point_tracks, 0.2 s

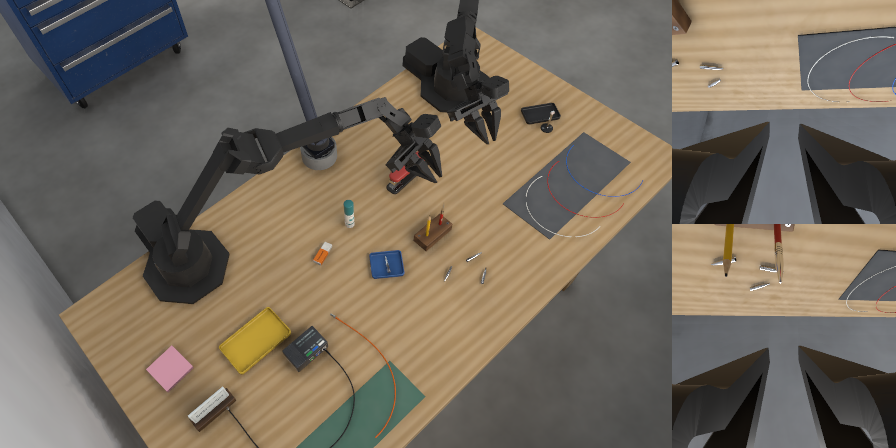R 229 -110 1309, 65 72 24, 62 -68 38, 18. L 368 -205 1371, 41 88 26, 85 -47 24, 18. Camera 1265, -5 -53 -85
0: (402.5, 134.8, 1.280)
1: (430.6, 180.4, 1.301)
2: (440.0, 169.4, 1.316)
10: (472.0, 89.9, 1.340)
11: (495.7, 133.5, 1.375)
12: (483.0, 140.4, 1.366)

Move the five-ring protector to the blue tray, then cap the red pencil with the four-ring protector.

done
